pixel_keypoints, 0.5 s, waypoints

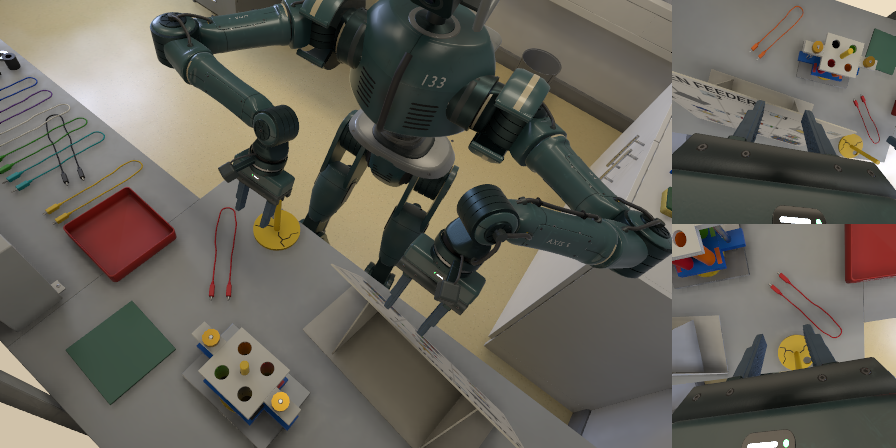R -167 -23 878, -31 69 65, -81 -55 20, 52. L 111 138 674, -38 72 58, -77 -60 23, 52. Base. Camera 941, 14 -53 -83

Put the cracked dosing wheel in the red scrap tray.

R453370571456450571429427566 L646520507581577508622623507 B500500500
